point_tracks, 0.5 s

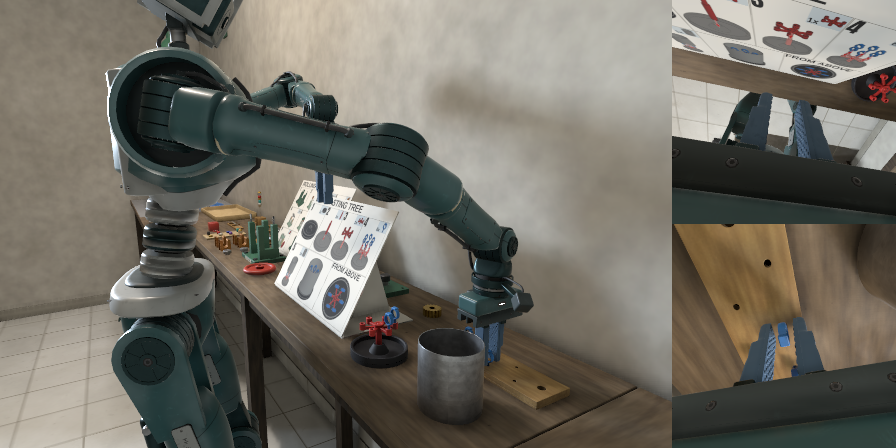R 276 237 800, 2 98 19, -89 11 -45, 20. L -26 -62 1060, 3 98 19, 47 15 -87, 25. Base. Camera 425, -2 -98 -19
0: (490.4, 291.2, 0.777)
1: (495.2, 351.7, 0.809)
2: (479.2, 356.9, 0.791)
10: (322.1, 146.4, 1.038)
11: (328.2, 198.1, 1.041)
12: (319.9, 196.3, 1.080)
base: (0.000, 0.000, 0.000)

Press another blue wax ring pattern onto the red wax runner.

0: (490.4, 292.0, 0.778)
1: (491.8, 353.5, 0.806)
2: (483.0, 356.4, 0.796)
